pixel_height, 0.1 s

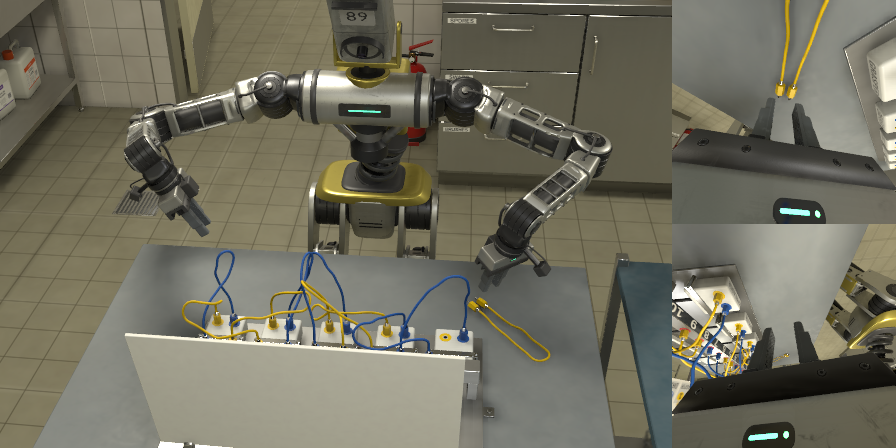R -323 1039 1505, 48 88 2, -3 -1 100, 28. L 291 1159 1431, -21 95 22, -84 -6 -55, 26. Base. Camera 1240, -2 57 82, 100 4 0

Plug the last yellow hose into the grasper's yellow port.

R202224201 L490285068505495496500 B500500500
